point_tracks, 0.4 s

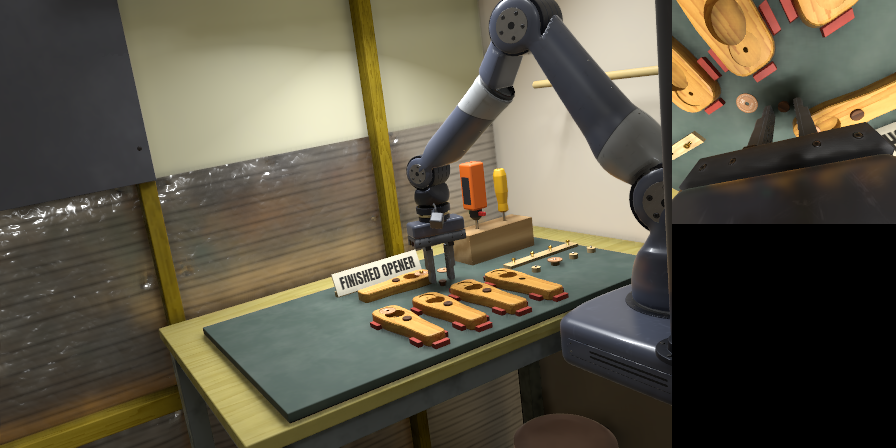R 222 107 1277, 16 97 20, -96 19 -18, 30. Base. Camera 437, -15 -97 -20
0: (433.5, 218.8, 1.253)
1: (451.6, 271.6, 1.281)
2: (429.4, 276.6, 1.272)
base: (0.000, 0.000, 0.000)

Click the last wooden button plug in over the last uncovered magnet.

0: (433.9, 220.4, 1.253)
1: (452.0, 273.2, 1.282)
2: (429.8, 278.1, 1.273)
